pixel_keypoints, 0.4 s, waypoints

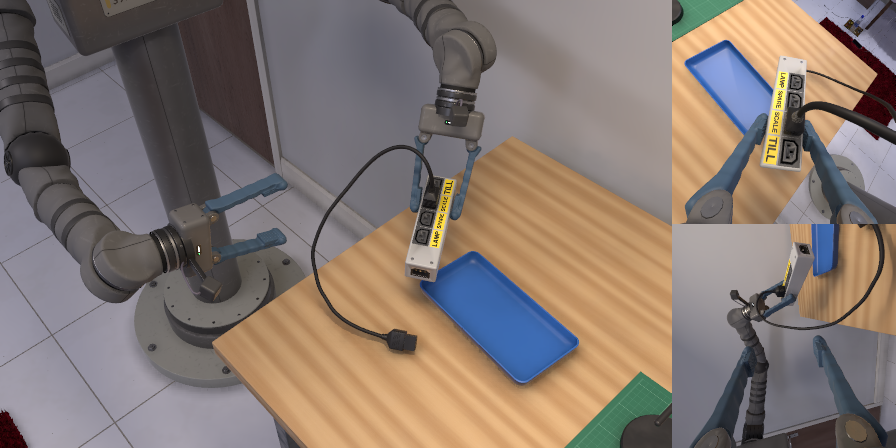R -94 -20 1120, 82 -32 47, -5 78 62, 90. L 166 -30 1205, -15 96 22, -96 -19 19, 49. Camera 986, -7 -70 -71

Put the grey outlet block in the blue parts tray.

R362515496 L611385486597496482633492492
